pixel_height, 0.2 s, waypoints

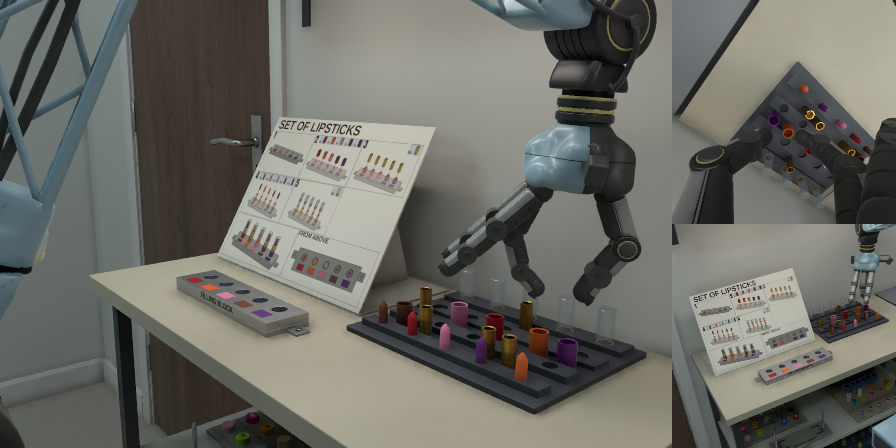R 251 215 705, -7 100 1, -97 -7 22, 30, tips 0 -28 175, 30 123 159, 0 25 178, -30 123 159. Camera 327, 0 21 98, 100 0 0

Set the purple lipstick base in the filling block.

R568309079500482499501t500500500i500502498m500500500r500502498
